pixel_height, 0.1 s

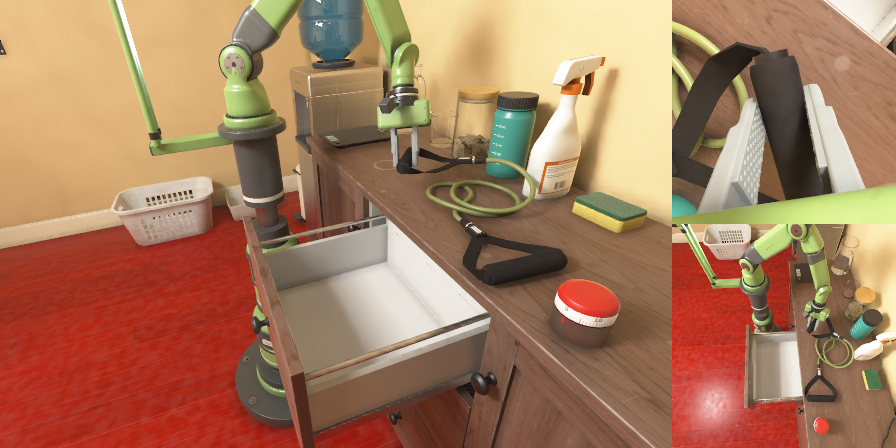R 141 297 768, 1 94 -35, -94 13 32, 31. Camera 578, -3 49 87, 100 6 0

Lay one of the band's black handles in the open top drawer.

R396169282504490503487
